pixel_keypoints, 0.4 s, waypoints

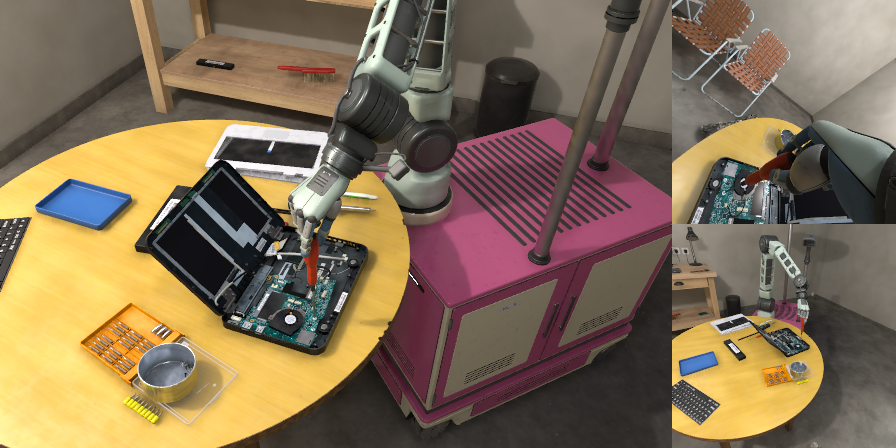R -32 27 851, -12 77 63, -67 40 -62, 3, tips 14 33 104, 16 62 108, 5 34 54, -8 32 49, -18 32 45. Camera 1523, 0 -75 -66

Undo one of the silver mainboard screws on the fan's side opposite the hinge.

R480425508480521501475531501t501512496i500486498r500500500l500500500
